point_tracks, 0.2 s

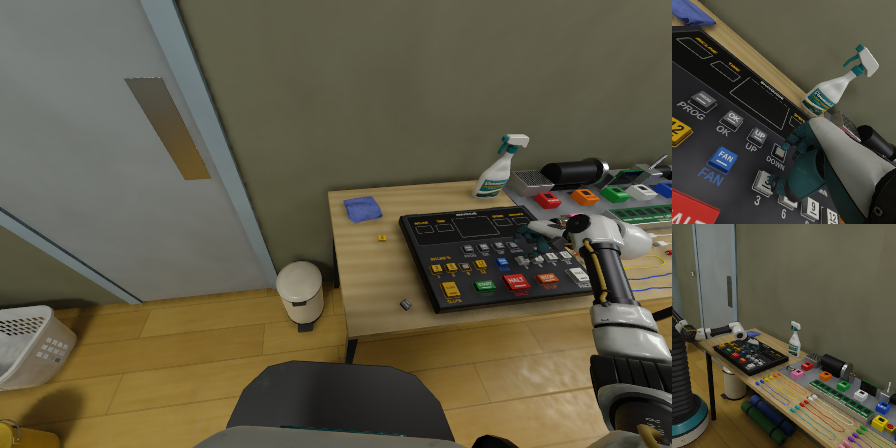R 573 72 704, 0 61 79, -10 -79 61, 25, tips 16 19 124, 15 75 126, 7 44 74, -10 40 66, -21 39 60. Base. Camera 650, 0 -67 -74
0: (550.2, 222.5, 0.609)
1: (525.6, 252.7, 0.691)
2: (516.8, 240.3, 0.718)
3: (0.016, 0.019, 0.124)
4: (0.015, 0.075, 0.126)
5: (0.007, 0.044, 0.074)
6: (-0.010, 0.040, 0.066)
7: (-0.021, 0.039, 0.060)
base: (0.000, 0.000, 0.000)

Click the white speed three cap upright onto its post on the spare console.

0: (547.6, 225.7, 0.615)
1: (522.9, 254.9, 0.698)
2: (514.4, 242.3, 0.725)
3: (0.015, 0.018, 0.126)
4: (0.015, 0.075, 0.125)
6: (-0.010, 0.041, 0.065)
7: (-0.022, 0.040, 0.059)
